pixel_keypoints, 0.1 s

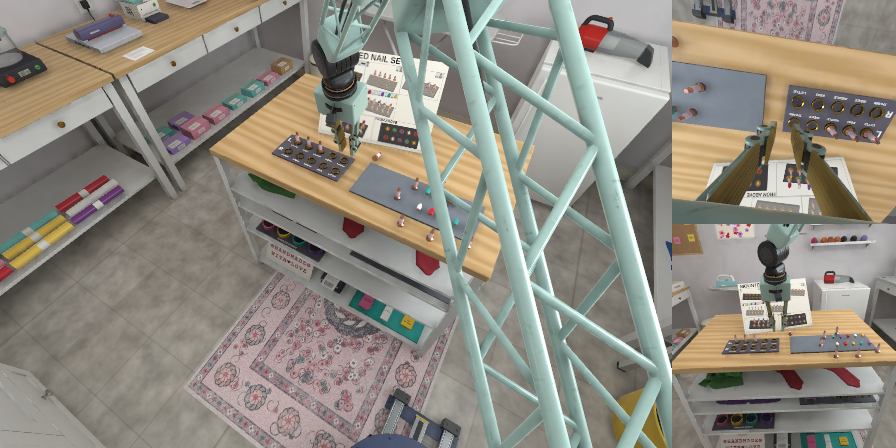R 39 -254 1025, 12 40 91, -86 -42 29, 30. Camera 777, 0 -60 -80

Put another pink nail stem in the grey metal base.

R522355478531397479517389480
